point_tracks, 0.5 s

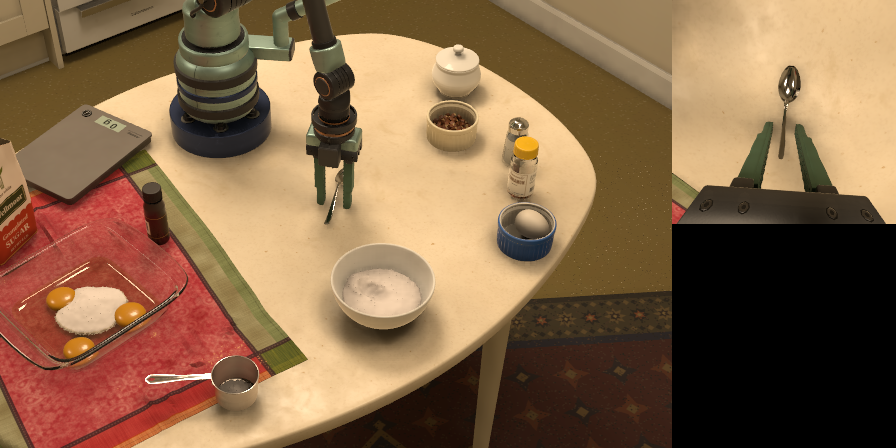R -3 -42 1783, 0 73 68, 97 16 -17, 32. Camera 1190, -1 -74 -68
0: (333.2, 139.3, 1.701)
1: (317.9, 194.9, 1.787)
2: (349.0, 199.8, 1.779)

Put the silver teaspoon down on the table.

0: (333.0, 119.4, 1.675)
1: (317.6, 176.8, 1.761)
2: (349.1, 181.7, 1.752)
